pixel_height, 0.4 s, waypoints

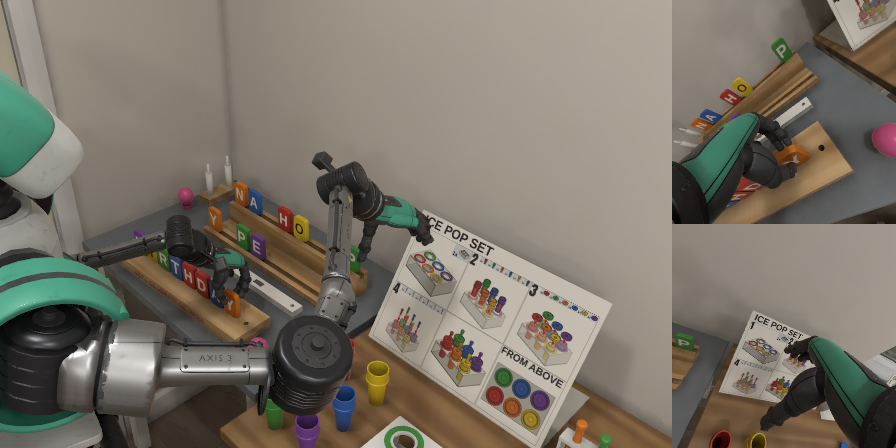R 114 684 999, 5 99 16, 86 -12 49, 96, tips 15 -12 123, 21 106 124, 4 106 125, -13 107 122, -28 104 102. L -203 913 1127, -2 100 0, -68 -1 -74, 25, tips 15 -27 124, 24 -67 126, 6 -67 125, -10 -40 62, -21 -39 58. Base. Camera 993, 1 54 84, 100 -2 0

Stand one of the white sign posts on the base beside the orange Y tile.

R389243310 L227242216500500500501t500500500i500500500m500500500r500500503l500500501 B500500500
